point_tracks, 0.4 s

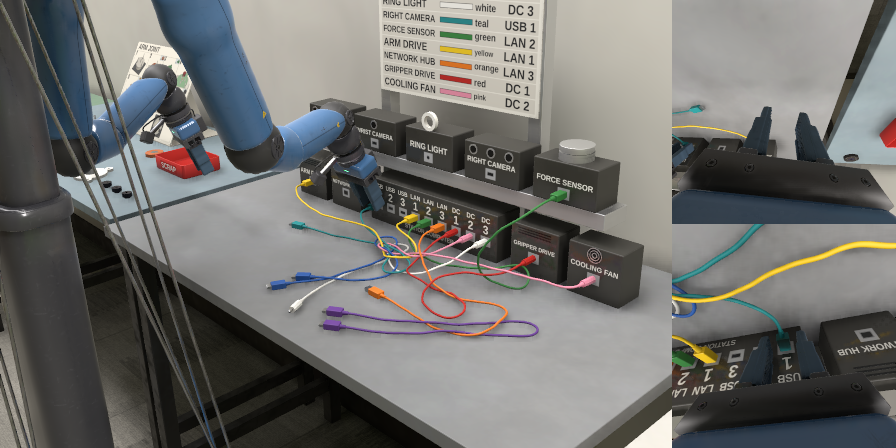R 78 -51 1712, 36 72 59, -64 -26 72, 34. L -308 -136 1807, 35 80 49, -45 -32 83, 34. Base. Camera 654, -5 -93 -38
0: (351.1, 157.9, 1.642)
1: (378.5, 202.8, 1.693)
2: (362.1, 197.0, 1.731)
10: (179.6, 120.7, 1.748)
11: (199.3, 162.0, 1.830)
12: (206.5, 167.9, 1.784)
base: (0.000, 0.000, 0.000)

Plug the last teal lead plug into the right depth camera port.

0: (342.9, 150.2, 1.622)
1: (370.3, 196.0, 1.673)
2: (353.3, 190.6, 1.711)
10: (179.7, 120.6, 1.747)
11: (199.3, 161.9, 1.829)
12: (206.5, 167.9, 1.784)
